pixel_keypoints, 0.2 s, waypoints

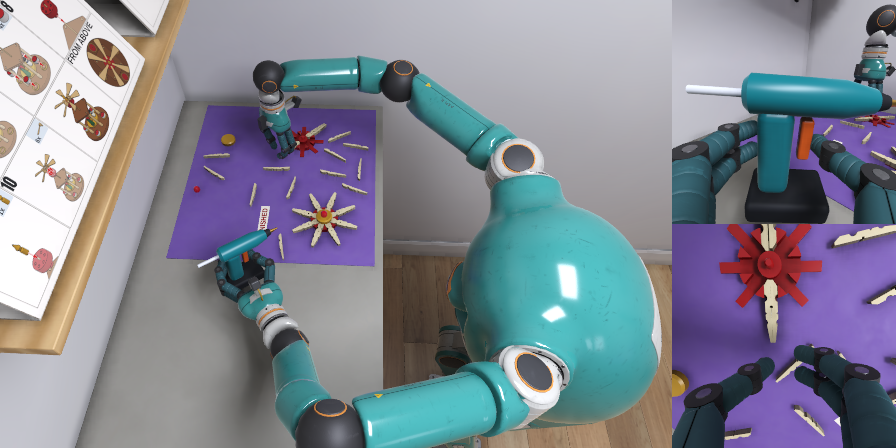R -152 -200 1367, 0 56 83, 72 58 -39, 18, tips 0 -18 145, 12 18 147, -12 17 147. L -208 81 1103, -52 -65 56, 85 -42 30, 46, tips 0 32 146, 12 -31 147, -12 -31 147. Base. Camera 1067, -1 -57 -82

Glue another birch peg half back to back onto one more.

R418375459419422459430427465t500499500i500500500m500500500 L427617501413547498392564502t500495499i500505498m500505499 B500500500
